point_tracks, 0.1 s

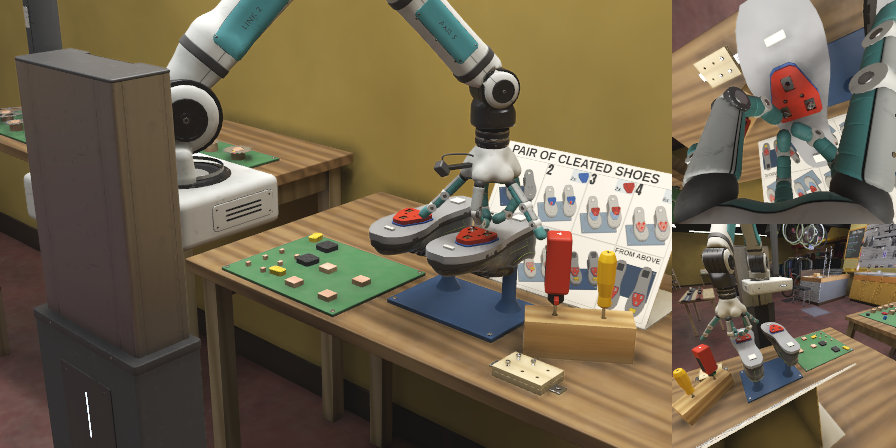R 275 1 1699, 2 94 35, 54 -30 79, 17, tips 0 -17 132, 112 -36 130, 10 13 132, -10 13 132, -112 -37 129. Base. Camera 809, -2 -94 -35
0: (490.2, 159.6, 1.658)
1: (483.3, 226.5, 1.685)
2: (491.6, 220.5, 1.714)
3: (0.000, -0.017, 0.132)
4: (0.112, -0.036, 0.130)
5: (0.010, 0.013, 0.132)
6: (-0.010, 0.013, 0.132)
7: (-0.112, -0.037, 0.129)
base: (0.000, 0.000, 0.000)

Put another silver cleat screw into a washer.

0: (498.8, 147.5, 1.624)
1: (490.9, 215.9, 1.652)
2: (500.6, 210.1, 1.680)
4: (0.113, -0.037, 0.129)
5: (0.010, 0.014, 0.132)
6: (-0.009, 0.013, 0.132)
7: (-0.113, -0.036, 0.129)
